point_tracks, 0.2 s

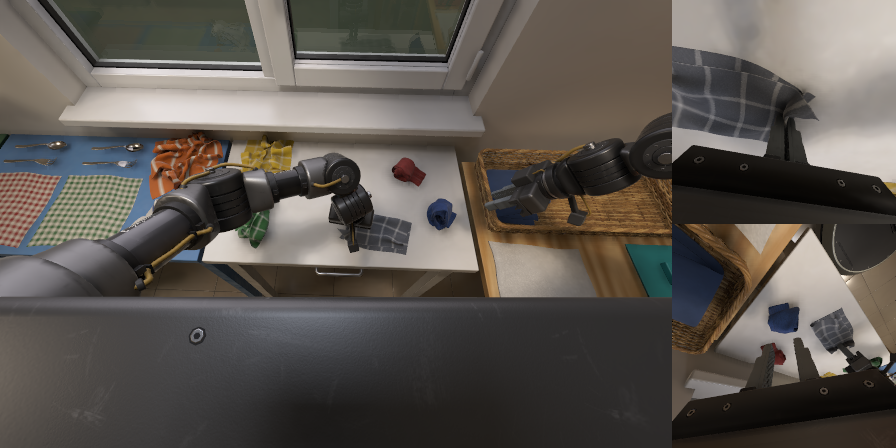R 378 -56 649, -33 18 93, -60 72 -35, 28. L 44 -1 804, 4 21 98, -98 -17 8, 2. Base. Head 0 64. Camera 1539, 0 -44 -90
0: (546.6, 183.4, 0.537)
1: (497.8, 192.5, 0.657)
2: (489.9, 206.3, 0.640)
10: (350.3, 212.9, 0.686)
11: (346.1, 222.1, 0.805)
12: (353.6, 223.4, 0.803)
base: (0.000, 0.000, 0.000)
head: (0.001, 1.121)

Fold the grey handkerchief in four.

0: (546.4, 183.2, 0.538)
1: (497.7, 192.3, 0.658)
2: (489.8, 206.2, 0.641)
10: (349.9, 213.7, 0.690)
11: (345.5, 222.7, 0.808)
12: (353.4, 224.0, 0.807)
